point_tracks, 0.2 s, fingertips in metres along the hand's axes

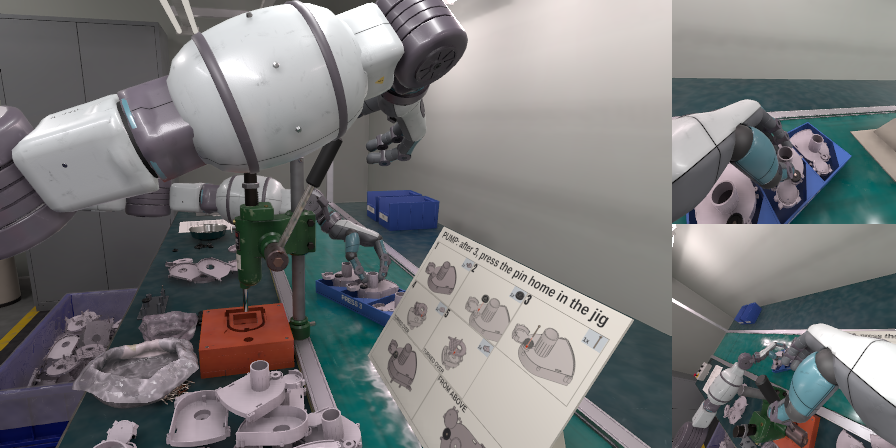R 31 -136 700, -64 26 72, 76 23 60, 72, tips 21 11 153, 30 104 155, 6 104 154. L 92 133 1130, 19 92 -35, -95 8 -29, 20, tips 22 -38 153, 34 -78 155, 8 -77 154. Base. Camera 1231, 1 -97 -23
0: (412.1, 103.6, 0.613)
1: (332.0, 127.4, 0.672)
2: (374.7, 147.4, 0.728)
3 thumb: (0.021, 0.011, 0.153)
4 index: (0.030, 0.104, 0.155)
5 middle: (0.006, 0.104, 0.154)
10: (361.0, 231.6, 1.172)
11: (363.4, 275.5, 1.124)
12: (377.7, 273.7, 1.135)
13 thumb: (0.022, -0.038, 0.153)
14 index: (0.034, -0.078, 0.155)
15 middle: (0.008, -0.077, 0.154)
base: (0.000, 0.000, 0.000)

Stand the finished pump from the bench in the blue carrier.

0: (412.4, 103.8, 0.614)
1: (332.3, 127.5, 0.672)
2: (374.9, 147.5, 0.728)
10: (361.0, 231.4, 1.173)
11: (363.2, 275.2, 1.125)
12: (377.8, 273.5, 1.137)
13 thumb: (0.022, -0.037, 0.153)
14 index: (0.034, -0.079, 0.155)
15 middle: (0.008, -0.078, 0.154)
